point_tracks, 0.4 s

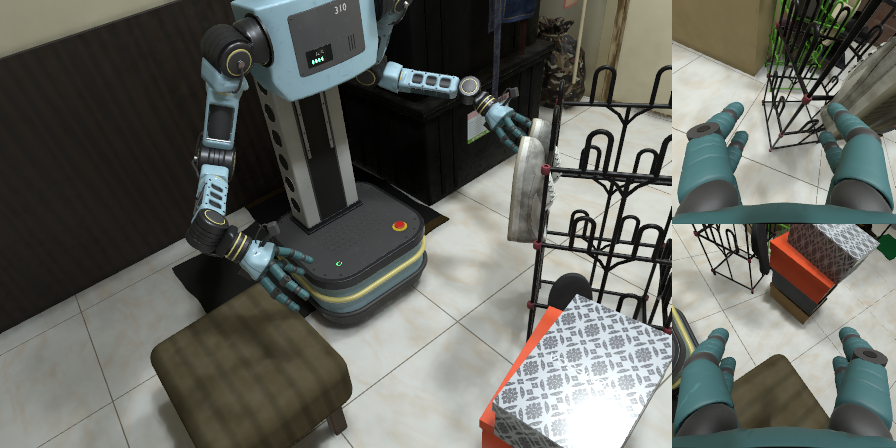R -74 122 1030, 83 50 24, -2 46 -89, 112, tips 19 -66 131, 19 66 131, -19 66 131, -19 -66 131. L 539 -238 1383, 67 70 -24, -62 36 -70, 89, tips 19 54 134, 19 -51 134, -19 -51 134, -19 51 134. Camera 1260, -17 -77 -62
0: (250.1, 253.6, 1.001)
1: (302.4, 264.2, 1.088)
2: (297.1, 299.8, 0.971)
3: (0.019, -0.066, 0.131)
4: (0.019, 0.066, 0.131)
5: (-0.019, 0.066, 0.131)
6: (-0.019, -0.066, 0.131)
10: (493.6, 111.5, 1.411)
11: (518.6, 143.5, 1.345)
12: (532.0, 134.4, 1.421)
13: (0.019, 0.054, 0.134)
14: (0.019, -0.051, 0.134)
15: (-0.019, -0.051, 0.134)
16: (-0.019, 0.051, 0.134)

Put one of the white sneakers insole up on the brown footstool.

0: (250.0, 253.8, 1.001)
1: (302.4, 264.5, 1.088)
2: (297.0, 300.1, 0.971)
10: (469.8, 140.3, 1.390)
11: (501.0, 169.1, 1.311)
12: (514.0, 153.8, 1.402)
13: (0.019, 0.061, 0.132)
14: (0.019, -0.061, 0.131)
15: (-0.019, -0.061, 0.131)
16: (-0.019, 0.061, 0.131)
